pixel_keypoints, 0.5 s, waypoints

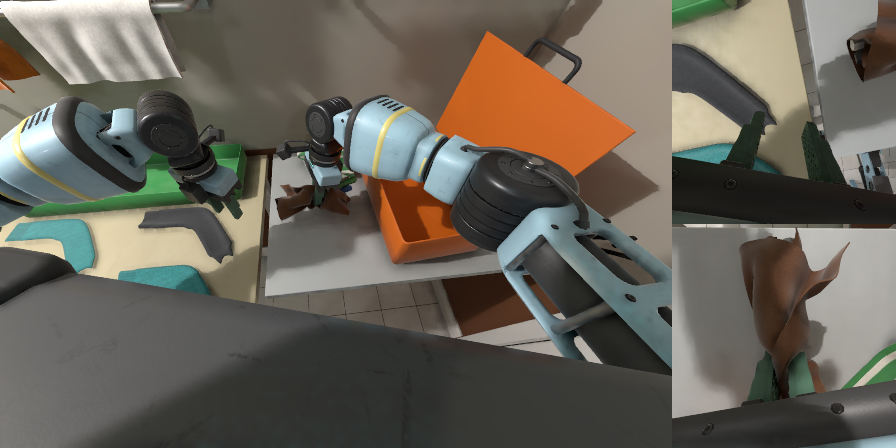R -51 -69 579, -19 60 77, -36 -78 51, 9. L -242 -32 501, 1 54 84, 93 30 -20, 40. Base. Head 9 57. Camera 1308, 0 -54 -84

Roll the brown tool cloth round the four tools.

R486405492480466497478457490 L364418501 B500500500 E500500
